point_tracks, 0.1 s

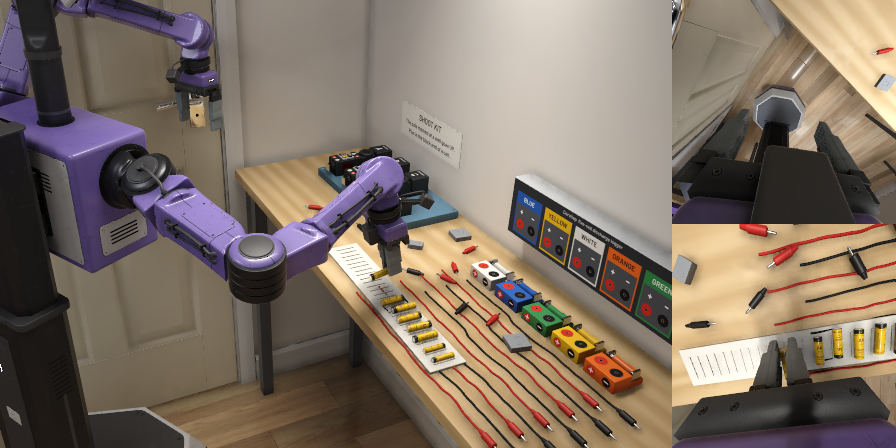R 115 86 1447, 16 83 54, 41 44 -80, 13. L -328 -250 1701, -2 88 48, 81 29 -50, 94. Base. Camera 823, 1 -88 -48
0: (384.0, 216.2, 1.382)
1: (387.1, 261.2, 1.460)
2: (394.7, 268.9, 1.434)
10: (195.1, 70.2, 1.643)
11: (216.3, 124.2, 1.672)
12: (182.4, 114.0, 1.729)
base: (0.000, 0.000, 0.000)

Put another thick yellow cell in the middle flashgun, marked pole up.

0: (362.3, 191.5, 1.422)
1: (381.2, 230.2, 1.502)
2: (385.7, 234.5, 1.486)
10: (195.0, 70.2, 1.643)
11: (216.2, 124.2, 1.672)
12: (182.3, 114.0, 1.730)
